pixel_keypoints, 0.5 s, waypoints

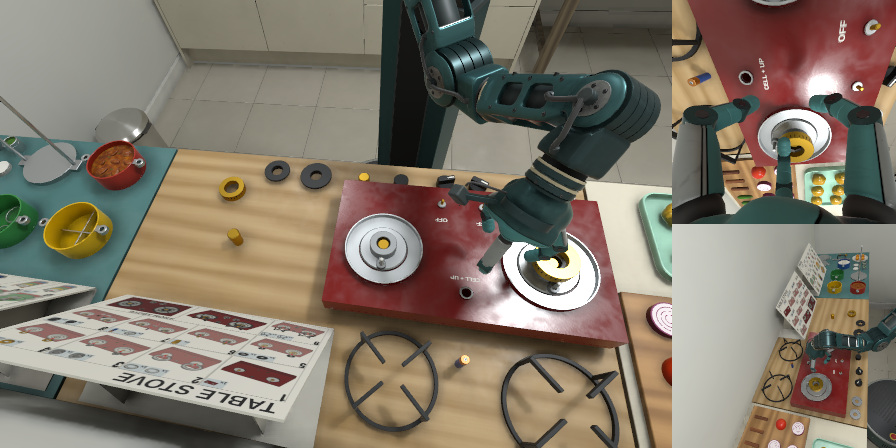R 260 39 556, 8 50 86, 72 -63 30, 67, tips 0 -41 152, 36 21 152, -36 21 152. Base. Camera 654, -8 -49 -87

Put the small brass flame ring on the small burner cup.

R539436579515516575558489550t500500501i499500501m501500501 B500500500
